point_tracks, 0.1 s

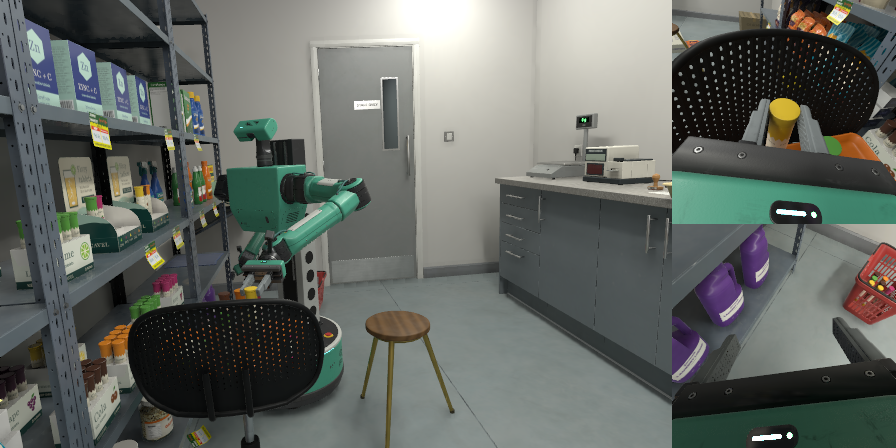R -521 270 2373, -31 45 84, 75 -42 51, 110. L -219 172 1107, -19 42 -89, -98 2 22, 33. Base. Camera 1170, -5 -98 -17
0: (243.9, 263.8, 2.272)
1: (230.7, 277.4, 2.340)
2: (251.0, 266.2, 2.406)
10: (266.0, 266.1, 1.213)
11: (240.9, 289.5, 1.112)
12: (260.1, 289.8, 1.101)
base: (0.000, 0.000, 0.000)

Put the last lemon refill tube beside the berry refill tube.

0: (243.9, 263.7, 2.272)
1: (230.7, 277.4, 2.340)
2: (250.9, 266.2, 2.406)
10: (264.6, 246.6, 1.204)
11: (239.8, 268.4, 1.103)
12: (257.2, 268.6, 1.092)
